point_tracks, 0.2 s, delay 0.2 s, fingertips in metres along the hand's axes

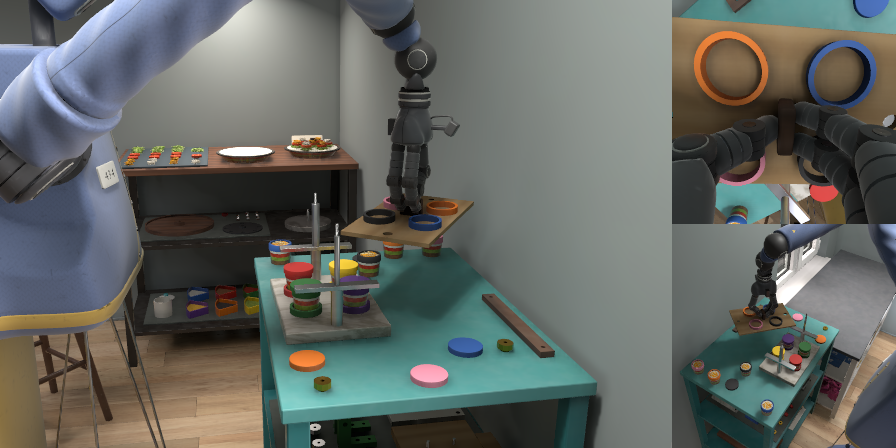R 145 -47 1302, 0 96 28, -46 25 -85, 7, tips 0 -14 176, 15 16 178, -15 16 178. Base. Camera 530, 0 -96 -27
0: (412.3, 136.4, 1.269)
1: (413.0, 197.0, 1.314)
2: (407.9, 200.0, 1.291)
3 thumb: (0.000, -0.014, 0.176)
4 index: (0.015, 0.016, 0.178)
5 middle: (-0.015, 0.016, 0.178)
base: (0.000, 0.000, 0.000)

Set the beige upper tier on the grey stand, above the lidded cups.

0: (405.5, 119.7, 1.258)
1: (407.7, 182.2, 1.296)
2: (400.0, 183.6, 1.285)
3 thumb: (0.000, 0.016, 0.158)
4 index: (0.015, -0.011, 0.166)
5 middle: (-0.015, -0.011, 0.166)
